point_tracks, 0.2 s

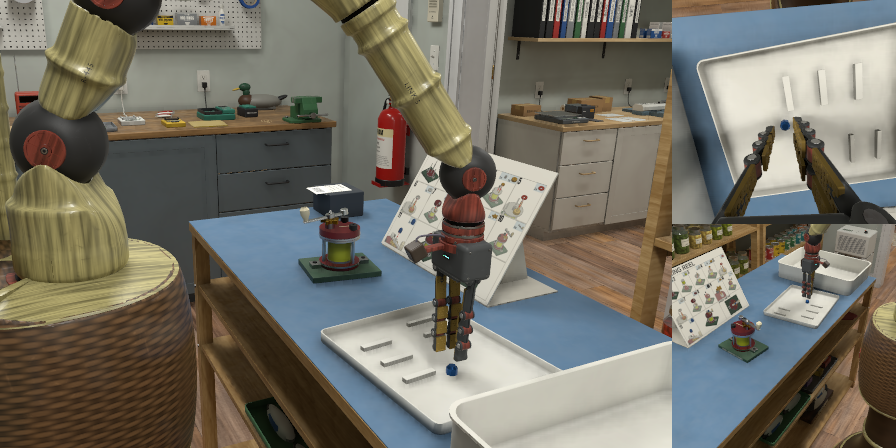R 188 190 1043, -2 95 30, -41 -28 87, 28. Camera 553, 2 -95 -30
0: (458.4, 271.8, 1.007)
1: (461.4, 348.5, 1.022)
2: (444.4, 335.3, 1.064)

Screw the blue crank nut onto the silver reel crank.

0: (458.6, 271.8, 1.008)
1: (461.8, 348.6, 1.022)
2: (444.7, 335.4, 1.064)
